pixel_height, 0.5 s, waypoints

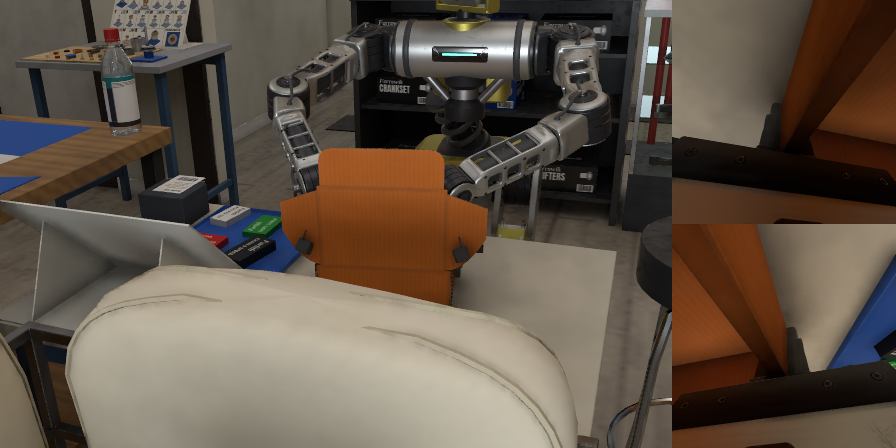R -34 612 1281, 7 92 38, -98 0 18, 9. L 192 615 1237, 7 92 38, -98 0 19, 9. Base. Camera 640, -2 38 92, 100 4 0

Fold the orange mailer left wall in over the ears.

R328264024499499500498 L448271022499499500497 B500500500
